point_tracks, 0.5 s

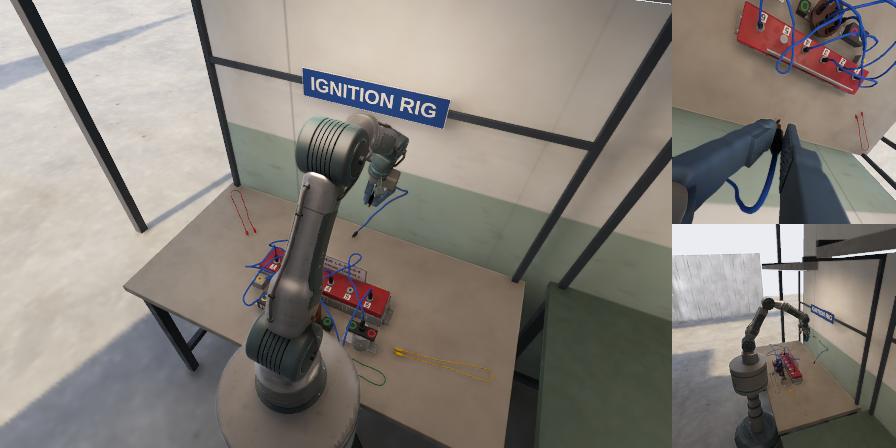R 107 -78 1183, -16 55 82, -92 -37 8, 12. Base. Camera 1179, 2 -70 -71
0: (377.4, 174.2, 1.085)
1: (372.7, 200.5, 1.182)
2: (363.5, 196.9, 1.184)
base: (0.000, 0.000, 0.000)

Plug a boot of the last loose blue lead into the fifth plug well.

0: (360.1, 211.9, 1.104)
1: (358.3, 232.0, 1.206)
2: (353.7, 228.3, 1.212)
